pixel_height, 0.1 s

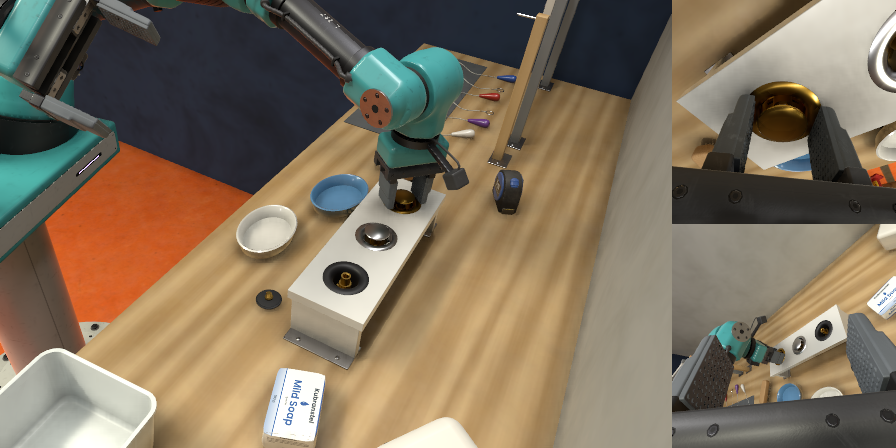R -188 248 495, 93 26 -26, -37 64 -67, 94. L 150 515 699, 0 100 0, -94 0 -33, 46. Camera 612, 5 64 76, 100 -8 0

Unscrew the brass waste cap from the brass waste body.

R117075364 L402192097500552500505
